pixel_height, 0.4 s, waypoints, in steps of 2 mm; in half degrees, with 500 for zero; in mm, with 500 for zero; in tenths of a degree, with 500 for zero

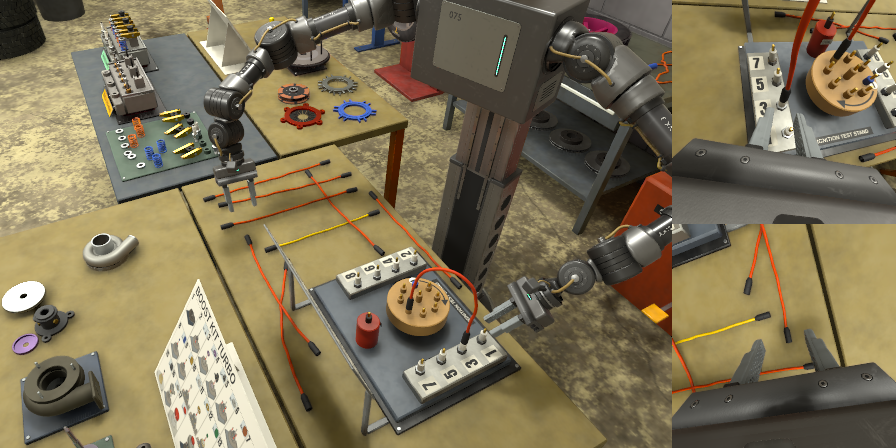R -252 923 1085, 15 93 -34, -91 0 -41, 56. L 373 928 679, -71 69 -10, -12 1 99, 29. Base. Camera 1876, 1 68 74, 100 -2 0

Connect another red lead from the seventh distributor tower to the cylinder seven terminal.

R245224437500500500500 L492324474 B500500500
